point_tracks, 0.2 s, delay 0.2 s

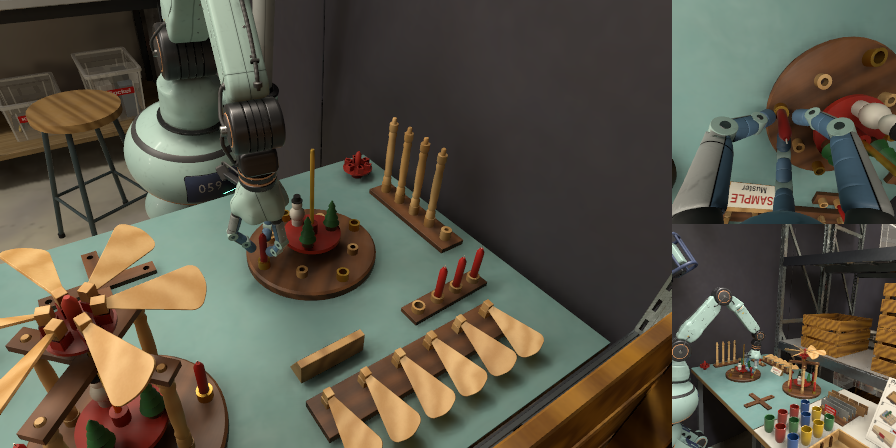R -132 35 848, -7 69 72, 94 -20 28, 23, tips 0 -20 147, 17 10 147, -17 9 147. Base. Camera 1432, 4 -78 -62
0: (258.2, 193.1, 0.762)
1: (250.0, 244.7, 0.842)
2: (273.3, 239.6, 0.854)
3: (0.000, -0.020, 0.147)
4: (0.017, 0.010, 0.147)
5: (-0.017, 0.009, 0.147)
base: (0.000, 0.000, 0.000)

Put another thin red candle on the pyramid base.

0: (259.5, 168.4, 0.731)
1: (249.8, 225.2, 0.810)
2: (275.9, 219.7, 0.823)
3: (0.000, -0.021, 0.147)
4: (0.019, 0.011, 0.147)
5: (-0.018, 0.010, 0.147)
